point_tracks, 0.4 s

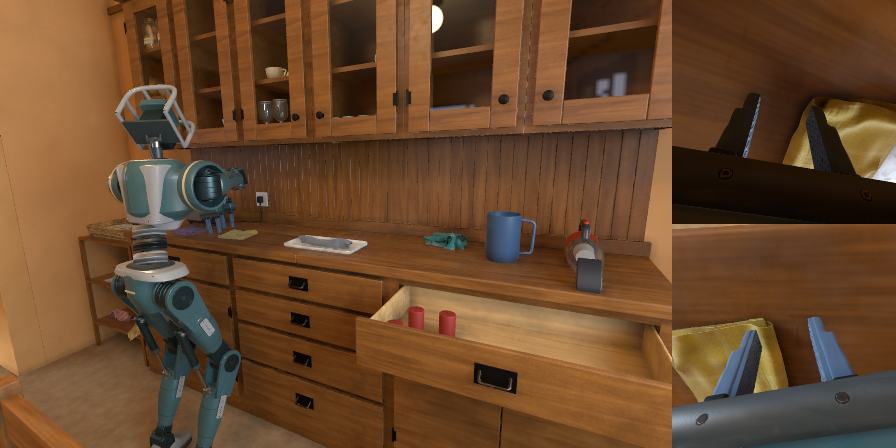R -608 34 1842, 16 98 15, -93 10 35, 44. L -575 10 1959, 17 97 15, 93 -11 -36, 44. Base. Camera 599, -3 -98 -20
0: (209.0, 206.3, 1.824)
1: (219.2, 229.2, 1.831)
2: (208.8, 230.4, 1.853)
10: (222.6, 202.8, 1.941)
11: (232.4, 224.2, 1.947)
12: (222.6, 225.4, 1.970)
base: (0.000, 0.000, 0.000)

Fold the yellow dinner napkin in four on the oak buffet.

0: (210.9, 197.0, 1.809)
1: (221.2, 220.1, 1.816)
2: (210.7, 221.4, 1.839)
10: (223.1, 194.3, 1.929)
11: (232.9, 215.9, 1.936)
12: (223.0, 217.3, 1.959)
